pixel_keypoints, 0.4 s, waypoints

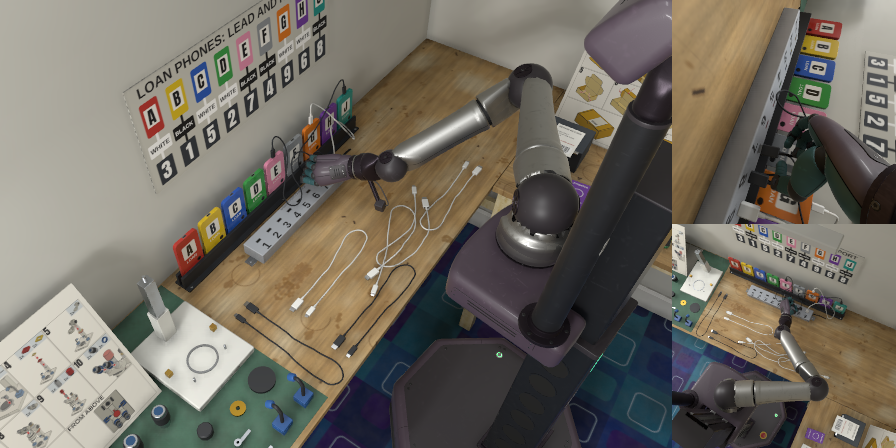R -54 -139 1556, -41 -26 87, -89 32 -33, 11, tips 18 29 106, 18 65 108, 6 44 74, -10 40 66, -21 39 59. Base. Camera 1168, 0 -65 -76

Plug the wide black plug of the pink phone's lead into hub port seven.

R498430502483416501475419502t500504500i501491500m500500500r500500500l500500500
